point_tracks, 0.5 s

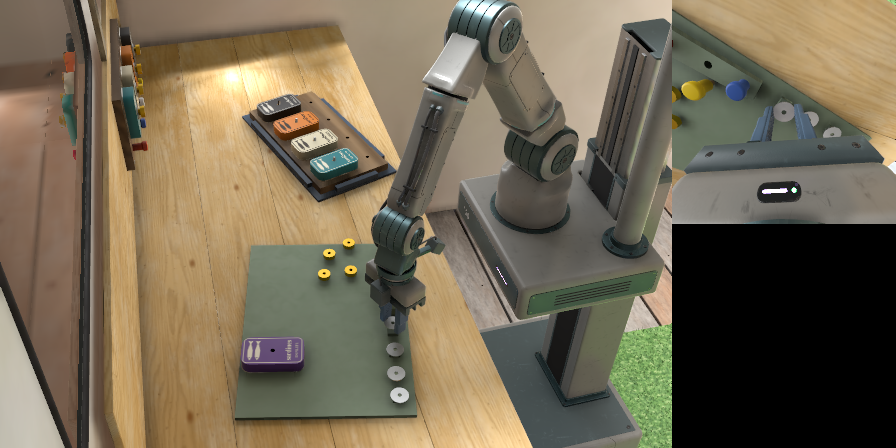R 104 177 1508, 1 75 66, 62 52 -59, 29. Base. Camera 1174, -1 -75 -66
0: (394.6, 273.0, 1.428)
1: (383.1, 311.4, 1.522)
2: (400.7, 327.1, 1.494)
base: (0.000, 0.000, 0.000)

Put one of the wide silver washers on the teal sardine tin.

0: (385.8, 213.5, 1.440)
1: (375.4, 255.4, 1.534)
2: (391.9, 269.8, 1.505)
